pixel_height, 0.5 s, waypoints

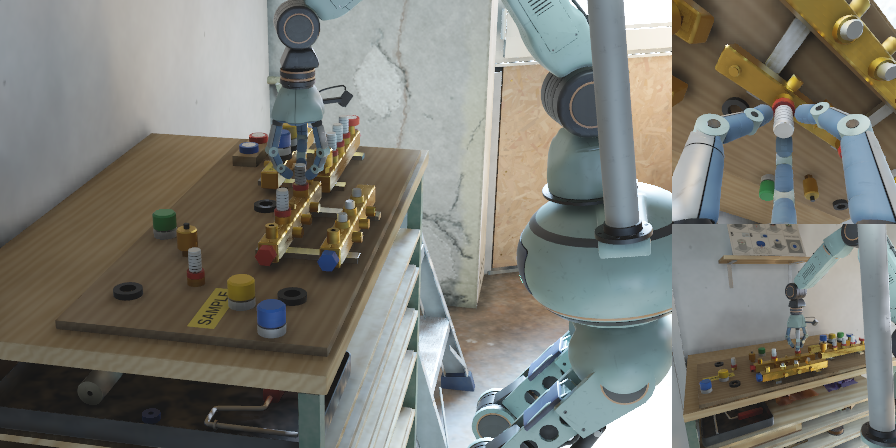R -65 589 1744, 0 100 0, -8 0 -100, 26, tips 0 -21 147, 19 10 146, -18 11 146. Base. Camera 700, 0 37 93, 100 0 0

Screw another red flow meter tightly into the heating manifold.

R299168111500381500498t500503500i498499500m501500500 B500500500
